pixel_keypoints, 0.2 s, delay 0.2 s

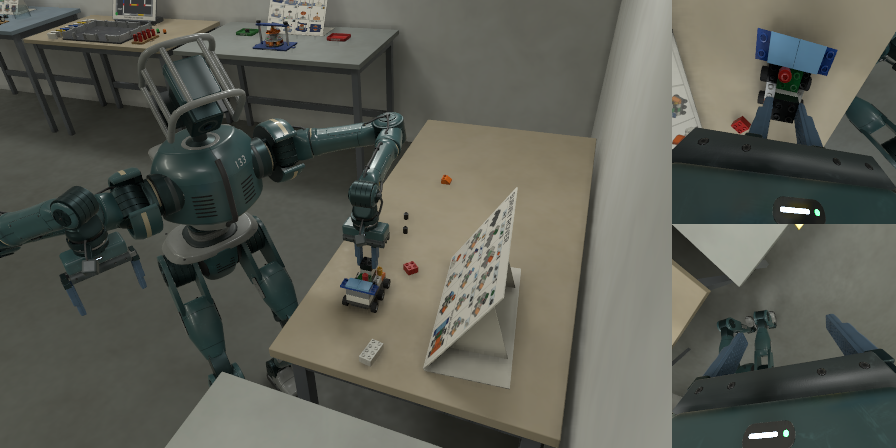R -446 141 1058, 7 82 57, -81 38 -44, 110. L 83 99 1395, 7 82 57, -91 -17 37, 30. Base. Camera 996, -7 -81 -58

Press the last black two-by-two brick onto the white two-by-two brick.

R258533499309583500245626499 L528500501526554498534557506 B500500500
